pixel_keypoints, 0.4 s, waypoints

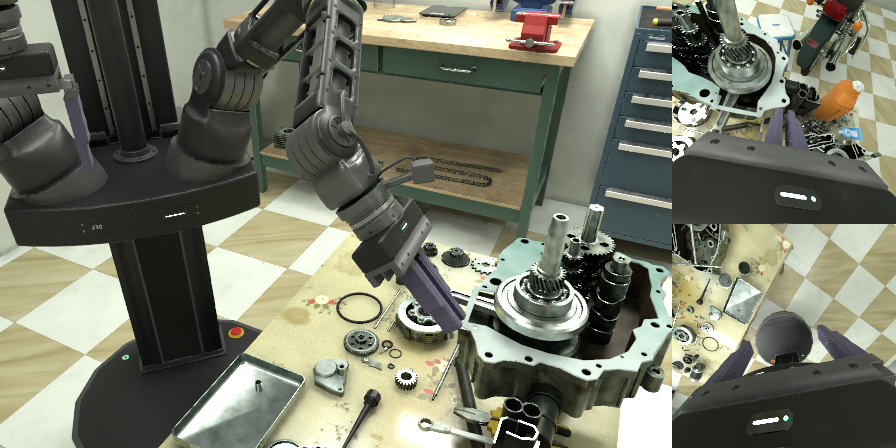R -381 -74 698, 1 85 53, -95 17 -25, 110. L 141 114 676, 60 78 15, -43 48 -77, 7. Camera 1421, -1 -85 -53

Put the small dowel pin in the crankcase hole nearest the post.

R170271500255401500147423500 L577534489632655494636640486
